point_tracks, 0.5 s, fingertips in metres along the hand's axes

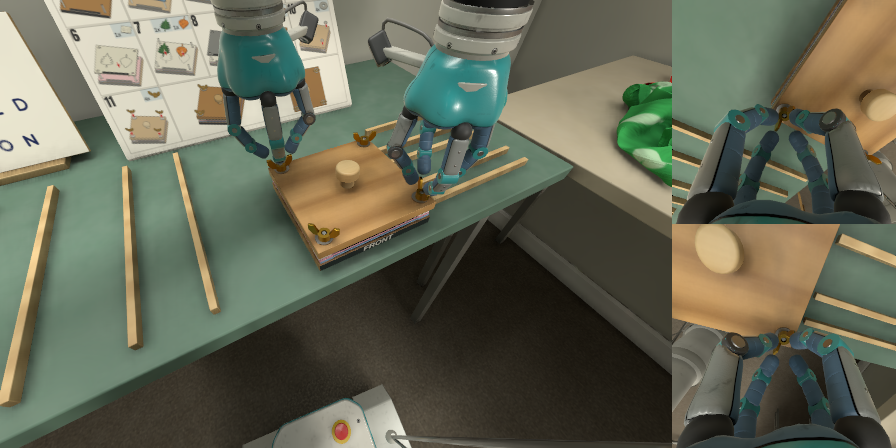R 104 -56 304, 0 64 77, 100 0 0, 20, tips 0 -16 123, 17 0 123, 0 17 123, -16 0 123. L -75 -98 339, 0 64 77, 96 -21 17, 19, tips 0 16 123, 17 0 123, 0 -17 123, -16 0 123. Base. Head -20 50. Camera 1076, 0 -64 -77
0: (467.4, 54.4, 0.212)
1: (409.9, 173.7, 0.304)
2: (445.0, 173.6, 0.304)
3 thumb: (0.000, -0.016, 0.123)
4 index: (0.017, 0.000, 0.123)
5 middle: (0.000, 0.017, 0.123)
6 ring: (-0.016, 0.000, 0.123)
10: (253.5, 32.9, 0.247)
11: (291.1, 143.0, 0.343)
12: (259.8, 147.9, 0.336)
13 thumb: (0.000, 0.016, 0.123)
14 index: (0.017, 0.000, 0.123)
15 middle: (0.000, -0.017, 0.123)
16 ring: (-0.016, 0.000, 0.123)
base: (0.000, 0.000, 0.000)
head: (-0.350, 0.873)

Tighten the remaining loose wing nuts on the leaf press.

0: (467.1, 55.2, 0.212)
1: (423.9, 184.9, 0.293)
2: (430.9, 163.8, 0.316)
3 thumb: (0.000, -0.017, 0.123)
4 index: (0.017, 0.000, 0.124)
10: (254.1, 33.6, 0.248)
11: (280.1, 137.2, 0.352)
12: (271.7, 155.3, 0.327)
16 ring: (-0.017, 0.000, 0.123)
